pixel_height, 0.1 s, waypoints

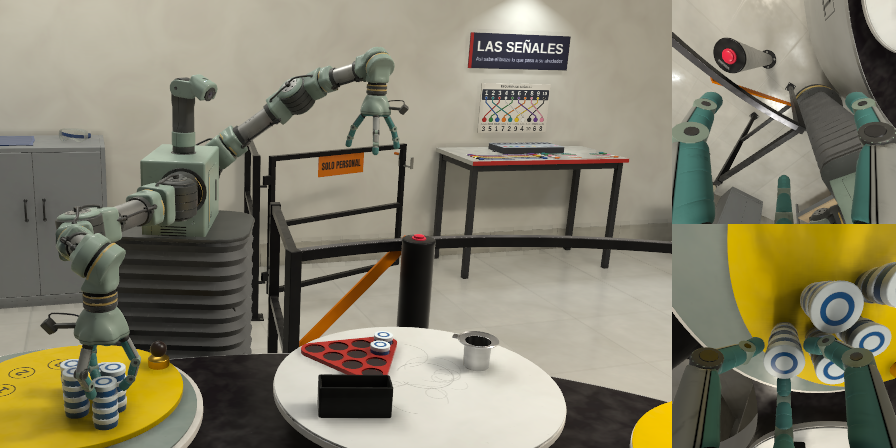R -399 651 1242, 0 100 0, 36 0 93, 52, tips 0 -34 147, 29 17 147, -30 17 147. L 124 337 2171, 0 100 0, 2 0 -100, 142, tips 0 82 147, 71 -41 147, -71 -41 147. Base. Camera 837, 1 26 97, 100 -4 0

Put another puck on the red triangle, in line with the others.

R103382186501500501487t500506500i496498499m504498499 L373145500500500500500 B499500500
